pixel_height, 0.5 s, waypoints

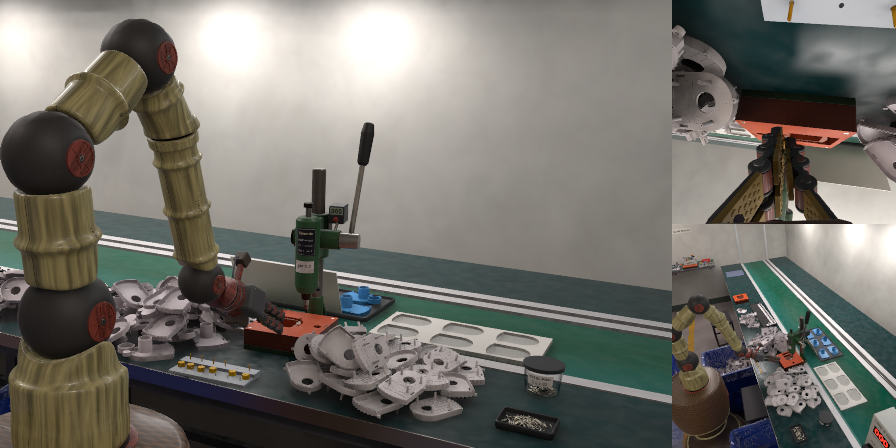R -109 514 1518, 42 51 75, -90 16 39, 1. Base. Camera 596, 1 20 98, 100 -3 0

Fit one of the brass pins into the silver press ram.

R292313081549503474499 B500500500
